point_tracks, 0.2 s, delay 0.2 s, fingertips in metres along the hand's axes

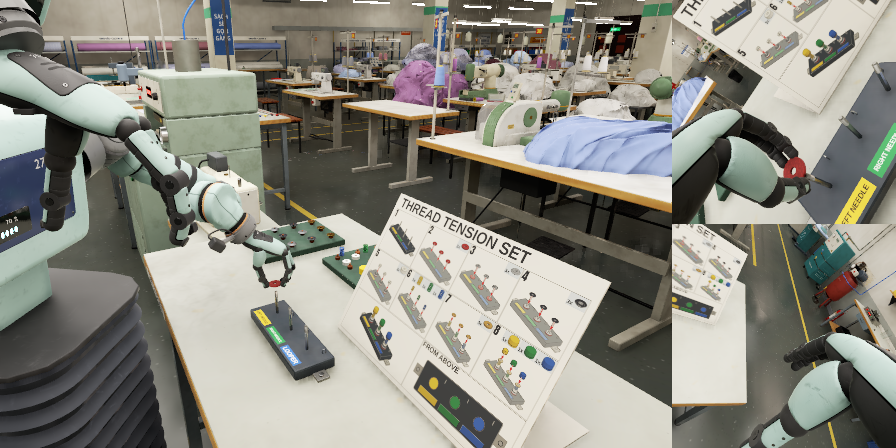R -153 -2 313, 1 93 37, 99 5 -14, 81, tips 13 -10 103, 18 89 104, 3 90 105. L -123 116 905, 4 92 39, -97 12 -19, 20, tips 14 -22 105, 20 -54 105, 6 -55 106. Base. Camera 1336, -1 -93 -37
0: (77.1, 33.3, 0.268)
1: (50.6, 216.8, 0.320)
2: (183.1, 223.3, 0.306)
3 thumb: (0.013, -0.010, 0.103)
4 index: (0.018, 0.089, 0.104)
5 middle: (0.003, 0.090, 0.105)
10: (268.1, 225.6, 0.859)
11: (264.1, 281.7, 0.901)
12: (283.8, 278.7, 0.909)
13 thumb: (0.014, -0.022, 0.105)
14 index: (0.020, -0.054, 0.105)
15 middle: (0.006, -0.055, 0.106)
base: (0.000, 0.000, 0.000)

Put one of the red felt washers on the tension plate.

0: (77.1, 33.5, 0.268)
1: (50.7, 217.0, 0.320)
2: (183.2, 223.5, 0.305)
10: (268.5, 234.4, 0.861)
11: (269.1, 288.3, 0.909)
12: (281.3, 286.2, 0.913)
13 thumb: (0.014, -0.029, 0.103)
14 index: (0.020, -0.052, 0.105)
15 middle: (0.005, -0.051, 0.104)
